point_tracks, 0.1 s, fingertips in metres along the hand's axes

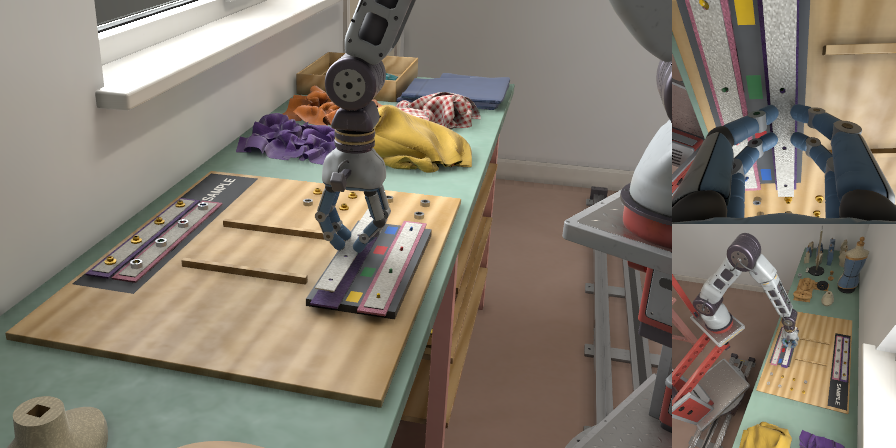R 27 22 1237, -1 91 41, -96 -12 26, 12, tips 19 -13 145, 18 15 145, -18 15 146, -18 -16 146. Base. Camera 581, 0 -91 -41
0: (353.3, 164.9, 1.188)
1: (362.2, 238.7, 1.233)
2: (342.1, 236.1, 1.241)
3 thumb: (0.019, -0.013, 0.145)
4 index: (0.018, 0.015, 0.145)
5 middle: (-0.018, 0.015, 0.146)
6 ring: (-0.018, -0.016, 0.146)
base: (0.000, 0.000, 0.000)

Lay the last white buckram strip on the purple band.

0: (353.3, 167.4, 1.189)
1: (358.3, 240.6, 1.236)
2: (345.9, 238.9, 1.241)
3 thumb: (0.019, -0.006, 0.142)
4 index: (0.018, 0.002, 0.140)
5 middle: (-0.018, 0.001, 0.140)
6 ring: (-0.018, 0.000, 0.140)
